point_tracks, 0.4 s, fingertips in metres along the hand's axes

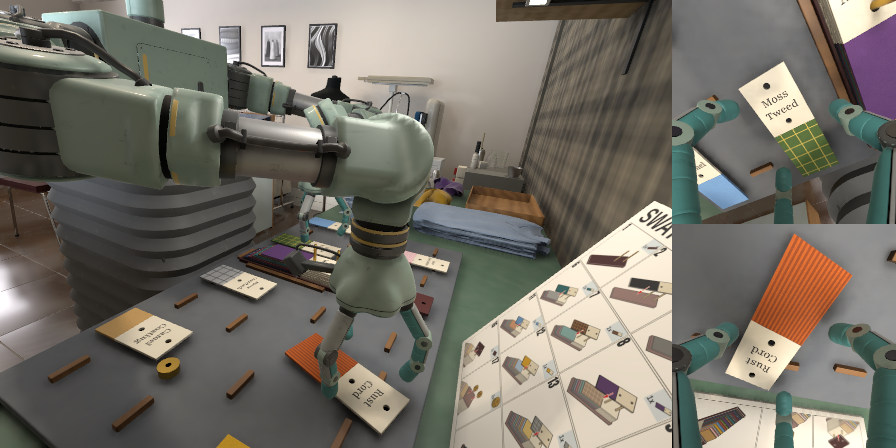R 31 165 383, -8 94 33, 67 -20 71, 92, tips 0 -55 147, 47 27 147, -47 27 147. L -44 12 729, -8 94 33, -44 27 -86, 92, tips 0 54 147, 46 -27 146, -46 -27 147. Base. Camera 330, 8 -94 -34
0: (372.7, 270.8, 0.343)
1: (329.0, 384.1, 0.343)
2: (386.4, 337.3, 0.423)
3 thumb: (0.000, -0.055, 0.147)
4 index: (0.047, 0.027, 0.147)
5 middle: (-0.047, 0.027, 0.147)
10: (319.7, 177.0, 0.689)
11: (303.7, 235.3, 0.681)
12: (327.2, 221.8, 0.777)
13 thumb: (0.000, 0.054, 0.147)
14 index: (0.046, -0.027, 0.146)
15 middle: (-0.046, -0.027, 0.147)
base: (0.000, 0.000, 0.000)

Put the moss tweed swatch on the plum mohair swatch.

0: (372.7, 271.0, 0.343)
1: (329.0, 384.4, 0.343)
2: (386.5, 337.4, 0.423)
4 index: (0.047, 0.028, 0.147)
10: (318.9, 184.3, 0.709)
11: (303.3, 241.0, 0.701)
12: (326.4, 227.1, 0.798)
13 thumb: (0.000, 0.055, 0.147)
14 index: (0.046, -0.028, 0.146)
15 middle: (-0.046, -0.028, 0.146)
